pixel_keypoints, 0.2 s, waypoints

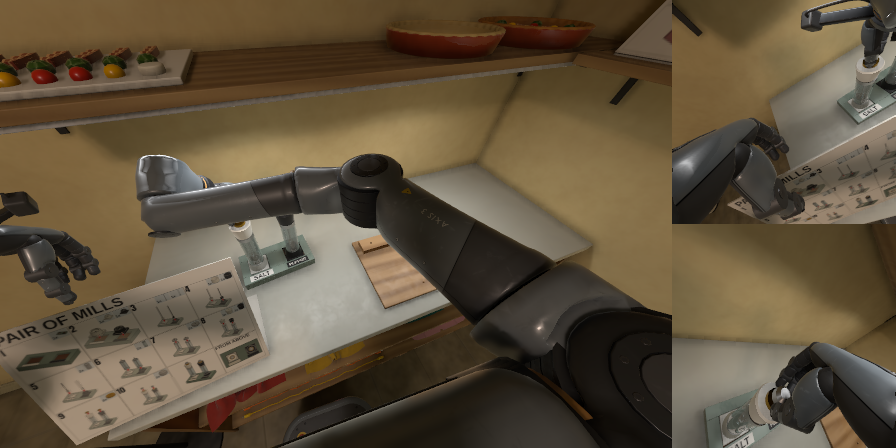R -267 -20 598, 0 68 74, 43 -67 61, 20, tips 16 28 123, 25 64 125, 6 64 125, -13 42 57. L -448 100 386, 18 86 48, 50 34 -80, 59, tips 17 -9 124, 27 -85 125, 6 -85 125, -16 -85 121. Base. Head -16 47. Camera 687, 0 -68 -73

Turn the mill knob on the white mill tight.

R383431499393496495406478503t500498500i500502500m500502500r500499501 L183494499231606493251565504t500500500i500500500m500500500r500500500 B500500500
